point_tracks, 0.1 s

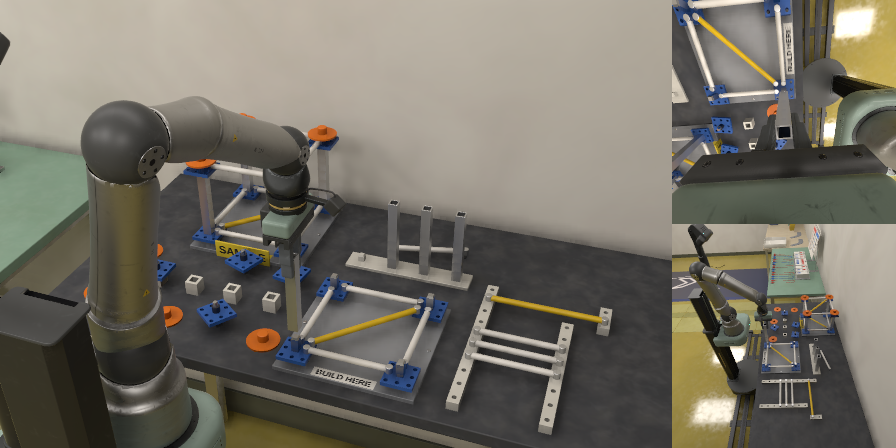R -77 72 1401, 1 84 54, -35 51 -79, 20. Base. Camera 1032, -2 -84 -54
0: (287.1, 205.4, 1.336)
1: (294.7, 258.6, 1.417)
2: (285.6, 271.5, 1.385)
base: (0.000, 0.000, 0.000)

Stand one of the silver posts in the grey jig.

0: (287.3, 207.3, 1.337)
1: (292.6, 263.5, 1.410)
2: (288.1, 269.9, 1.394)
